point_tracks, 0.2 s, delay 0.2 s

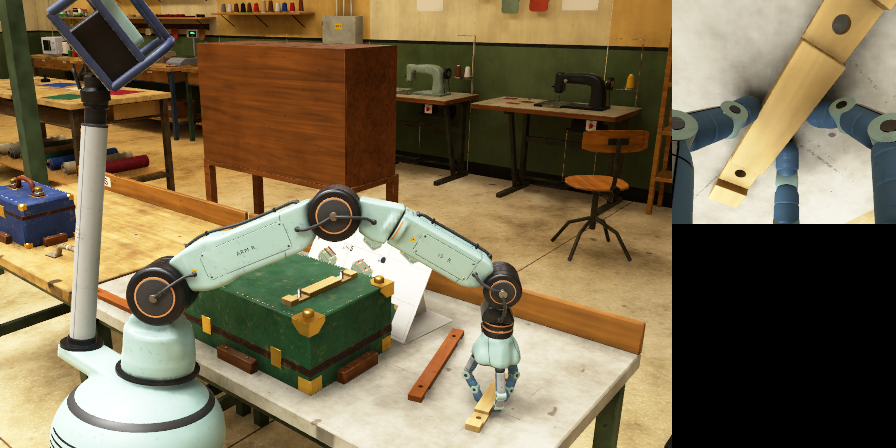R 319 356 1360, 0 95 31, 87 15 -47, 35, tips 0 -27 147, 20 15 145, -20 15 145. Base. Camera 774, -1 -95 -31
0: (495.4, 344.9, 1.324)
1: (478.2, 394.1, 1.373)
2: (504.6, 401.3, 1.347)
3: (0.000, -0.027, 0.147)
4: (0.020, 0.015, 0.145)
5: (-0.020, 0.015, 0.145)
base: (0.000, 0.000, 0.000)

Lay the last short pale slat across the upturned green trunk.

0: (492.9, 326.8, 1.318)
1: (479.3, 377.7, 1.364)
2: (498.5, 382.9, 1.345)
3: (0.000, -0.017, 0.144)
4: (0.018, 0.008, 0.144)
5: (-0.017, 0.007, 0.143)
